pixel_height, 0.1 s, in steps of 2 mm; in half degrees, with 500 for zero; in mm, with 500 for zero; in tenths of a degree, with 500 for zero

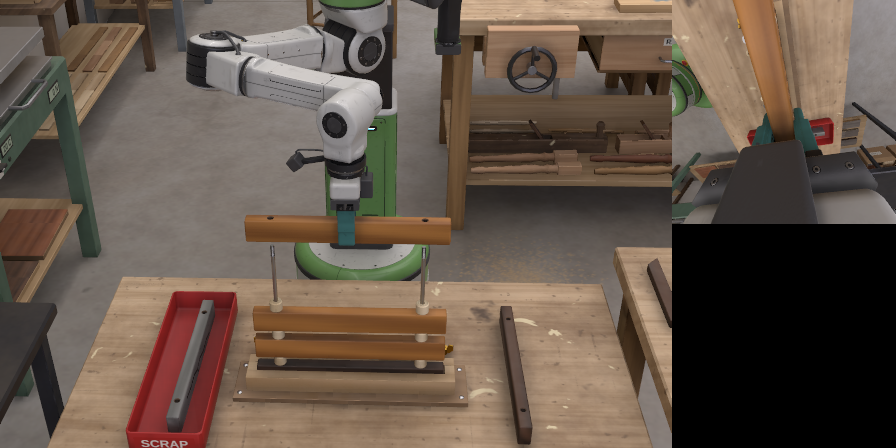R -1 872 1376, 0 100 0, -6 0 -100, 28. Base. Camera 1967, -1 53 85, 100 2 0

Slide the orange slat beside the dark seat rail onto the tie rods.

R346238541500500500472 B500500500
